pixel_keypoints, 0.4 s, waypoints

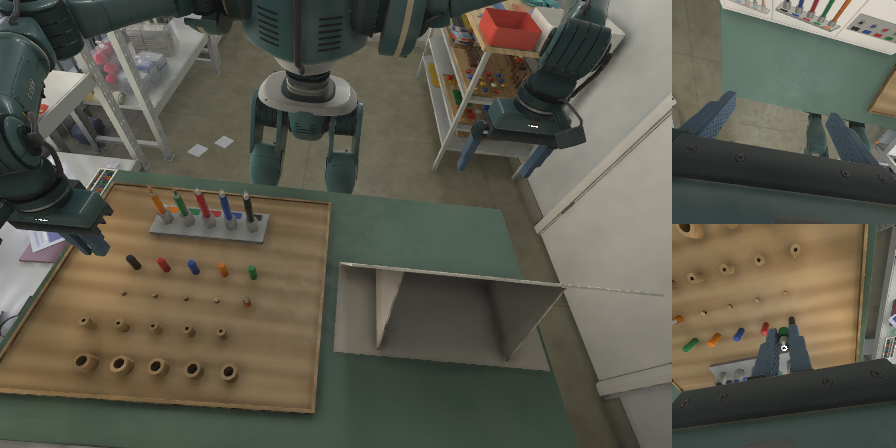R -393 37 511, -9 59 80, -99 -9 -4, 13. L 293 -106 580, -9 59 80, -99 -10 -3, 110. Base. Camera 1420, 9 -59 -80

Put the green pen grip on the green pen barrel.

R290361647324442621314440622 L695327500 B500500500
